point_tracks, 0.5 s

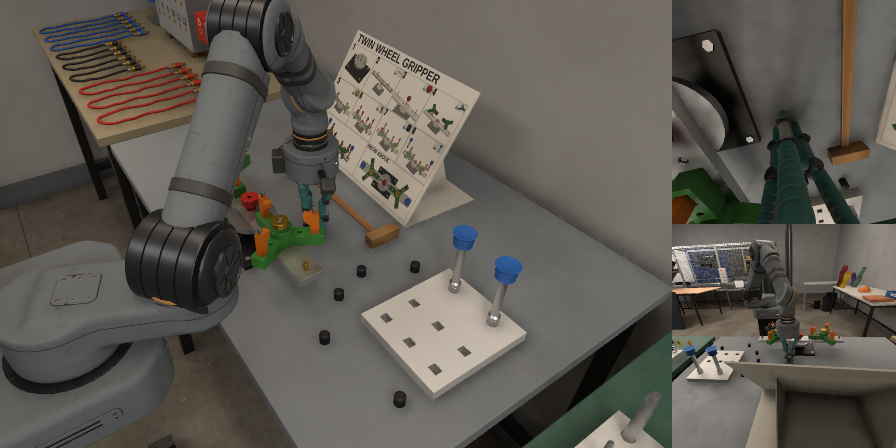R -44 8 1041, 1 78 63, 45 -56 69, 17. Base. Camera 1523, 0 -78 -63
0: (311.2, 177.8, 0.965)
1: (309.0, 232.2, 1.028)
2: (317.6, 221.9, 1.053)
base: (0.000, 0.000, 0.000)

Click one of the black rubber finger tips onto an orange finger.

0: (311.0, 171.7, 0.957)
1: (309.8, 225.6, 1.022)
2: (316.4, 217.9, 1.042)
